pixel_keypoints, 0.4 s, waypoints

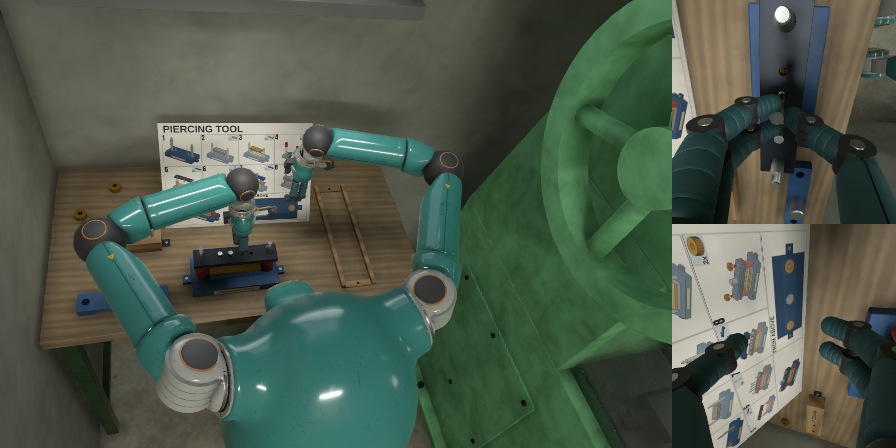R -124 -112 1380, -35 34 87, 15 94 -31, 60, tips 0 -39 145, 12 38 147, -12 38 146. L -237 48 1279, -15 56 81, 23 82 -53, 0, tips 0 8 145, 12 -11 147, -12 -9 147. Base. Camera 1216, 18 -62 -77

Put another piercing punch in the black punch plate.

R467408500452415501455460499t500500500i500501500m500501500 L406496517406543514404529517t500495498i500504499m500503499
